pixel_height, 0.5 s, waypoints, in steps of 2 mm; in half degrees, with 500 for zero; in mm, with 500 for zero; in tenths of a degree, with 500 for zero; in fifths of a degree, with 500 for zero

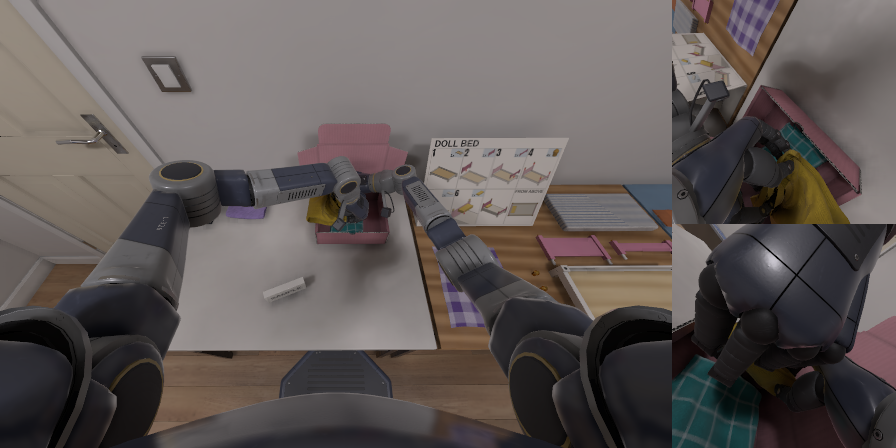R 7 615 533, -45 84 31, -88 -47 0, 3, tips 16 41 123, 23 59 125, 6 58 126, -10 43 56, -22 41 51. L 26 607 434, -42 85 32, -89 -45 1, 1, tips 16 -39 124, 23 -56 125, 5 -54 124, -10 -43 56, -22 -42 51. Base. Head 0 56. Camera 1487, 0 83 56, 100 0 0

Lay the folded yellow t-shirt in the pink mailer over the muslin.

R341196430500500500497t503521491i498486495m499487494r500499500l501499501 L348218433500500500499t502476489i498512495m500510495r500500500l500500500 B500500500
